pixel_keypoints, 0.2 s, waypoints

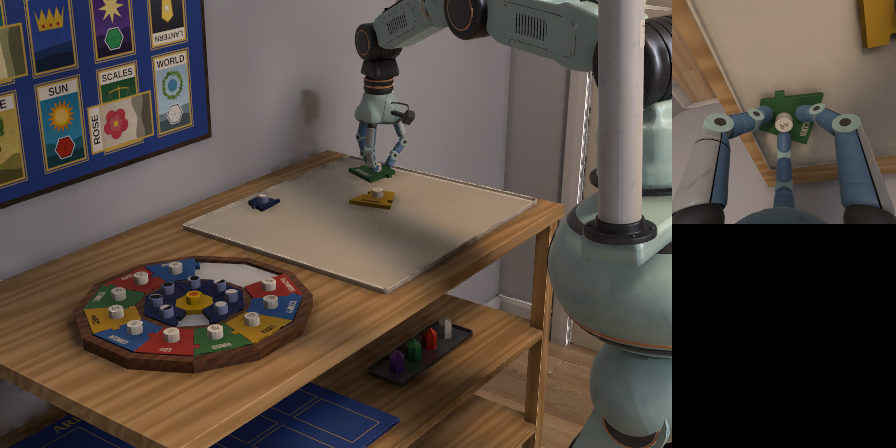R 86 -128 2113, 1 92 39, -99 7 -15, 31, tips 0 -23 146, 21 12 146, -21 12 147. Base. Camera 707, -1 -93 -37

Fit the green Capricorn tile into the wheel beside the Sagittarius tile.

R540324502553407502526409502t500500500i500500500m500500500 B500500500
